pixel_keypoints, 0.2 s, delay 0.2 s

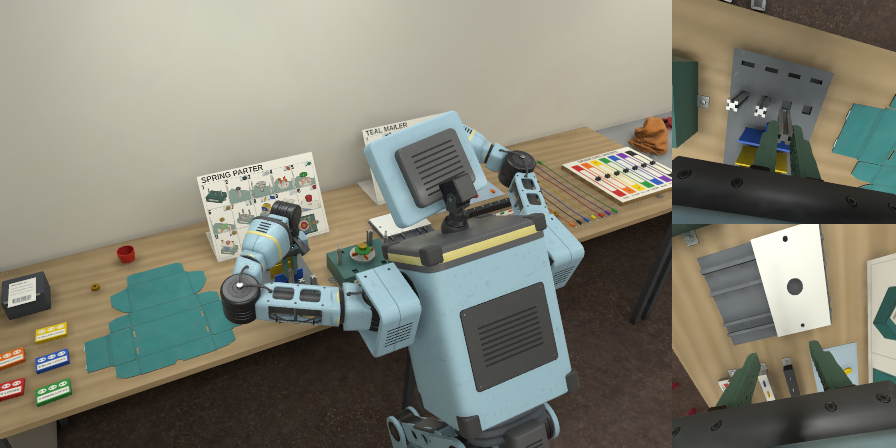R 314 -136 1939, 2 82 58, -40 -52 75, 60. L -140 142 1656, 1 82 58, -91 25 -34, 15. Base. Camera 2002, -1 -81 -58

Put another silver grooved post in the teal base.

R589397500 L473489492471541493479537492
